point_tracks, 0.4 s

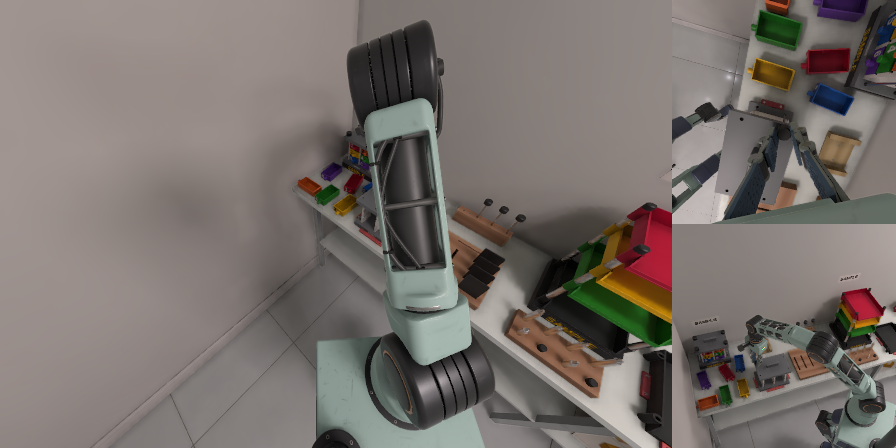R 144 -147 778, -1 63 78, 23 -75 61, 22. Base. Camera 647, 0 -63 -78
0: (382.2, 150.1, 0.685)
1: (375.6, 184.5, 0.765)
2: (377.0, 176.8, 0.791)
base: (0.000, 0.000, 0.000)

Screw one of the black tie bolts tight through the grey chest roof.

0: (382.2, 149.9, 0.685)
1: (375.2, 185.8, 0.761)
2: (377.4, 175.3, 0.796)
